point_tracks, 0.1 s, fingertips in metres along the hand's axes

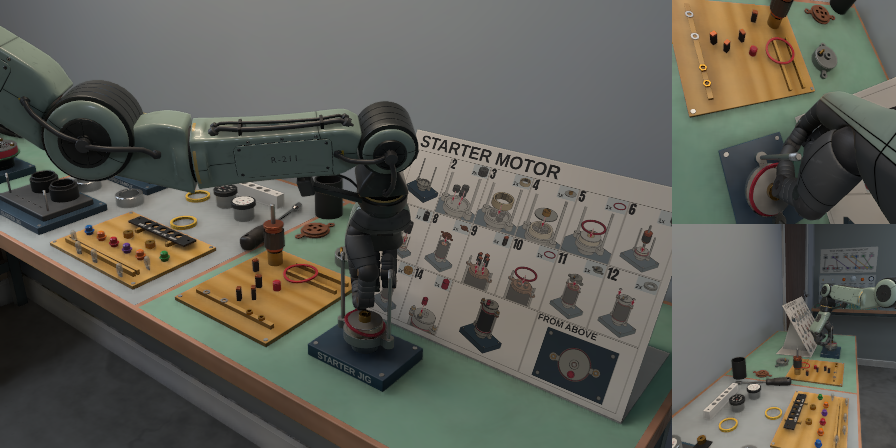R 38 121 973, -1 100 3, 0 -3 100, 0, tips 22 49 129, 25 62 131, 8 53 78, -13 51 69. Base. Camera 580, -1 -91 -42
0: (363.3, 223.8, 0.969)
1: (362.2, 310.8, 0.963)
2: (361.7, 308.5, 0.983)
3 thumb: (0.022, 0.049, 0.129)
4 index: (0.025, 0.062, 0.131)
5 middle: (0.008, 0.053, 0.078)
6 ring: (-0.013, 0.051, 0.069)
base: (0.000, 0.000, 0.000)

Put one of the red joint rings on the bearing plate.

0: (367.0, 224.1, 0.965)
1: (360.4, 311.0, 0.961)
2: (360.7, 308.6, 0.981)
3 thumb: (0.023, 0.054, 0.127)
4 index: (0.026, 0.058, 0.128)
6 ring: (-0.014, 0.050, 0.070)
base: (0.000, 0.000, -0.001)
